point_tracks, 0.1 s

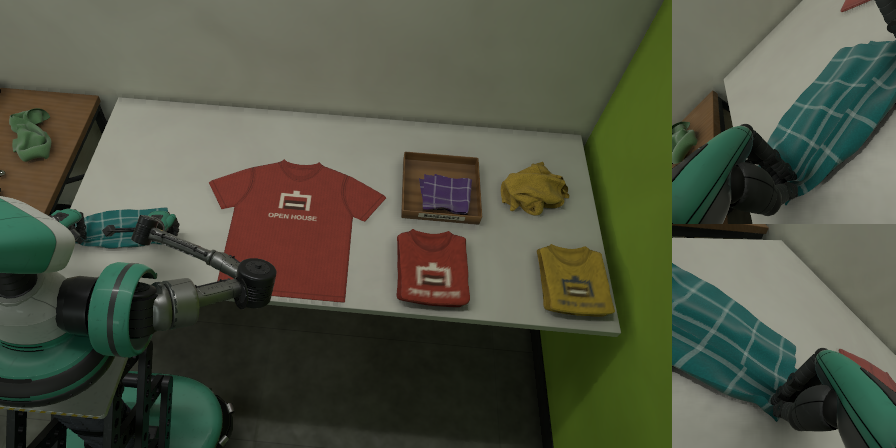R -511 40 1714, -2 57 82, -4 -82 56, 0, tips 13 42 125, 21 50 125, 2 51 126, -12 47 122, -28 49 109. L -744 37 1713, -2 56 83, -24 80 -55, 0, tips 14 -36 125, 21 -49 125, 3 -51 125, -12 -47 122, -28 -49 110. Base. Camera 2262, 2 -57 -82
0: (150.5, 213.0, 1.615)
1: (159.9, 239.7, 1.708)
2: (160.7, 233.9, 1.720)
3: (0.013, 0.042, 0.125)
4: (0.021, 0.050, 0.125)
5: (0.002, 0.051, 0.126)
6: (-0.012, 0.047, 0.122)
7: (-0.028, 0.049, 0.109)
10: (65.3, 212.2, 1.613)
11: (78.7, 238.5, 1.707)
12: (81.9, 232.9, 1.718)
13: (0.014, -0.036, 0.125)
14: (0.021, -0.049, 0.125)
15: (0.003, -0.051, 0.125)
16: (-0.012, -0.047, 0.122)
17: (-0.028, -0.049, 0.110)
base: (0.000, 0.000, 0.000)

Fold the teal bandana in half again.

0: (149.7, 210.2, 1.606)
1: (159.1, 237.1, 1.700)
2: (160.0, 231.4, 1.711)
3: (0.020, 0.083, 0.101)
4: (0.018, 0.026, 0.114)
5: (0.005, 0.039, 0.119)
10: (64.1, 209.6, 1.606)
11: (77.4, 236.3, 1.700)
12: (80.7, 230.7, 1.711)
13: (0.021, -0.078, 0.102)
14: (0.019, -0.026, 0.114)
15: (0.005, -0.040, 0.119)
